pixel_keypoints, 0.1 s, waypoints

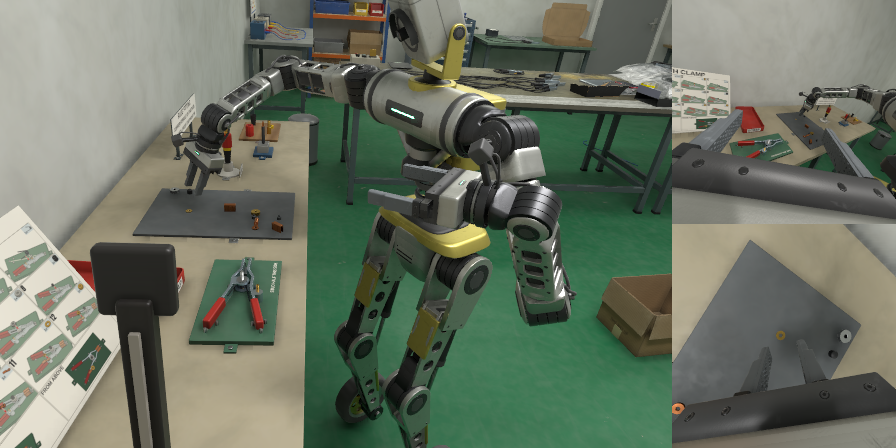R -392 -103 1327, -41 80 44, -69 -58 43, 36. L 91 -63 751, -85 -24 48, 53 -40 74, 110. Base. Camera 648, 6 -87 -48

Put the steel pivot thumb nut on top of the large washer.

R359376547354439545343423544 L632463500 B500500500
